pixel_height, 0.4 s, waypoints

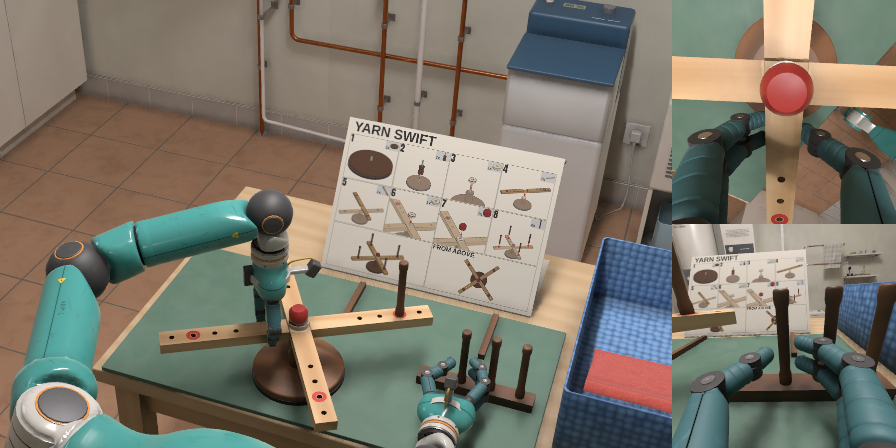R 232 1151 1254, 32 1 95, 95 0 -32, 20, tips 0 -19 145, 12 18 146, -12 19 146. L -86 1110 1295, -1 100 0, 20 1 -98, 27, tips 0 22 145, 12 -23 146, -12 -22 146. Base. Camera 1225, 1 57 82, 100 -2 0

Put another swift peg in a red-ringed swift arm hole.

R462362074500500500501t500500500i500500500m500500500 L269328116500500500485t500468484i500529488m500529488
